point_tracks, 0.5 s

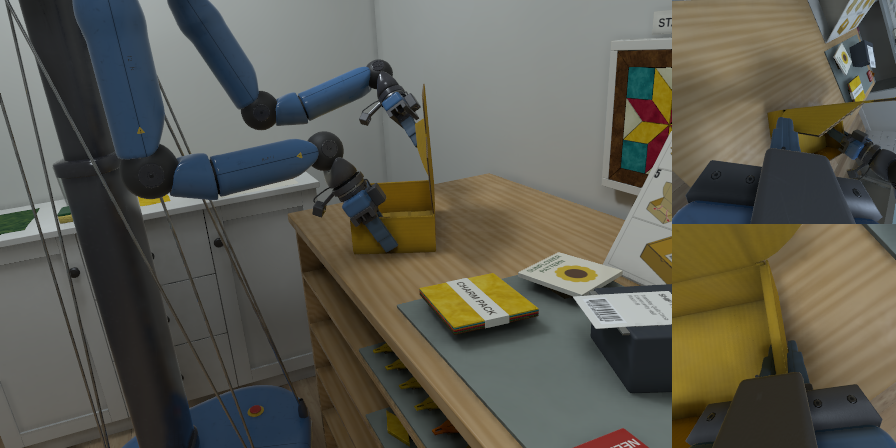R 107 36 1046, 58 79 19, -17 35 -92, 13. L 202 -203 1267, 41 83 -37, -48 -15 -86, 0. Base. Camera 419, -10 -94 -33
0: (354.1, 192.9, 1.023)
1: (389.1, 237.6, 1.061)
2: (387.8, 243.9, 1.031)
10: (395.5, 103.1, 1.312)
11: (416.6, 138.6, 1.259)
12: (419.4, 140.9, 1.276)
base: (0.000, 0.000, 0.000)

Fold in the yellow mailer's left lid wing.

0: (355.2, 198.8, 1.026)
1: (391.2, 243.4, 1.058)
2: (390.3, 248.0, 1.036)
10: (387.3, 113.8, 1.259)
11: (408.5, 151.4, 1.205)
12: (411.6, 153.7, 1.222)
